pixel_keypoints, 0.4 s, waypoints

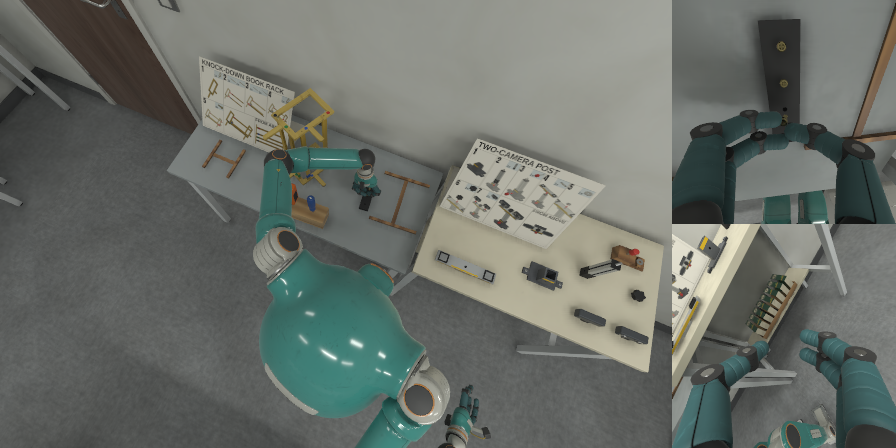R 444 563 1100, 56 -36 75, 24 93 27, 34, tips 0 -26 145, 12 25 146, -12 25 146. L 124 -123 1366, 10 43 90, 91 33 -26, 0, tips 0 9 130, 12 -10 132, -12 -2 128. Base. Camera 1295, 1 -33 -94

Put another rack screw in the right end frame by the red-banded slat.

R623798500632742499634765501t500500500i500500500m500499500 L528416435527442444523439443t500494497i500509495m500500500 B500500500
